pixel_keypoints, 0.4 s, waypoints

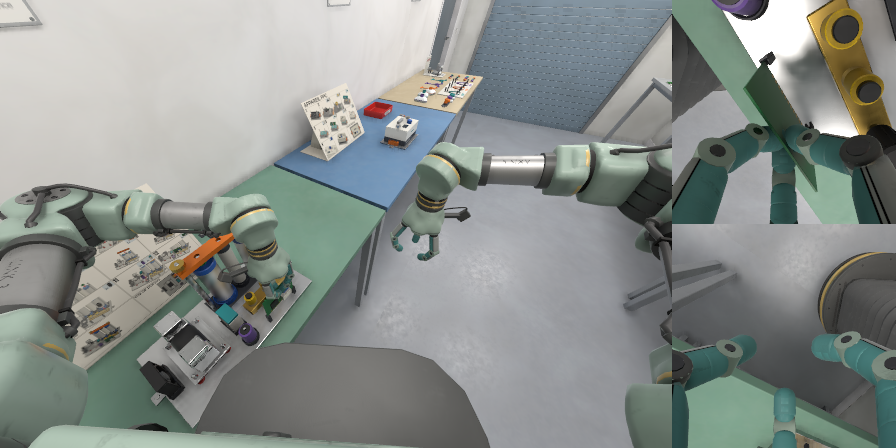R 202 60 593, 0 70 72, -50 62 -60, 47, tips 0 -31 146, 28 16 146, -27 16 146. L -146 165 568, 4 74 67, -84 -34 42, 0, tips 0 9 146, 6 -3 146, -5 -3 146. Base. Camera 1492, 0 -70 -72

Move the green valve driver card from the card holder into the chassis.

R587483500579519504571548496t500500500i500500500m500500500 L429556498436593510448603494t500480488i476514481m525515478 B500500500
